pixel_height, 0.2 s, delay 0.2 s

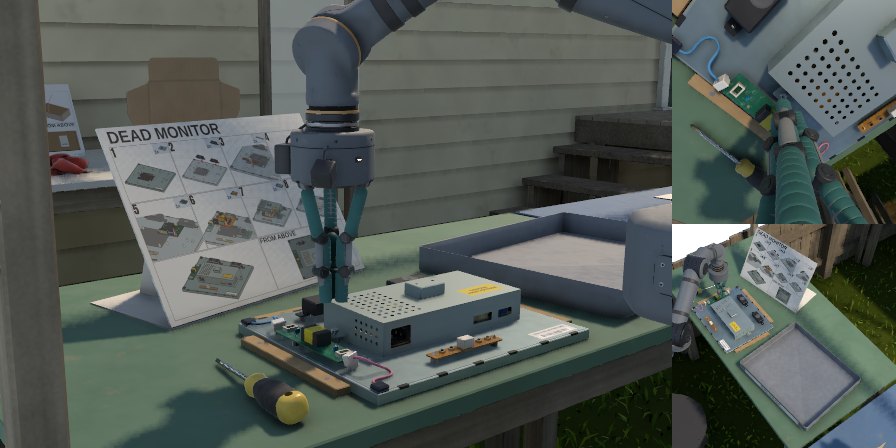R -4 283 972, 0 100 0, 81 0 59, 7. Base. Camera 362, 0 20 98, 100 0 0

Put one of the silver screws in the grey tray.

R332312052500500500502
